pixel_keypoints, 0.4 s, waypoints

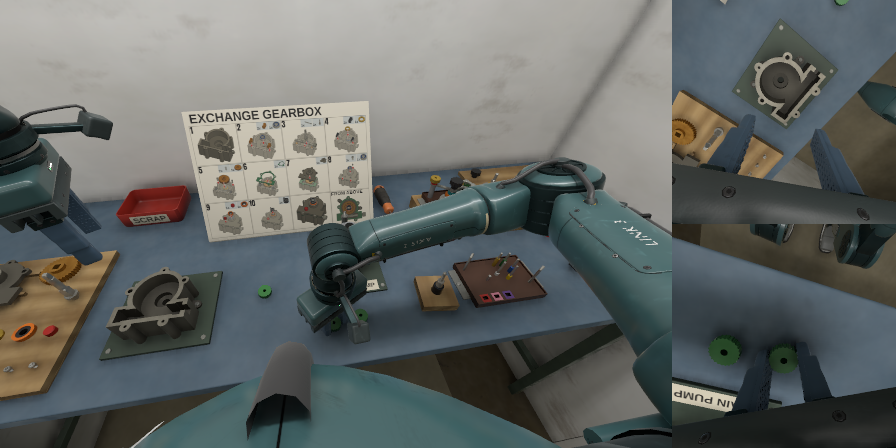R -4 187 496, 0 72 70, -78 43 -44, 26. L -340 20 360, 0 70 71, 55 59 -59, 58. Base. Head -9 45. Camera 1354, 0 -71 -70

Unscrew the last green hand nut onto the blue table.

R496595499508633504484660493 L178407502
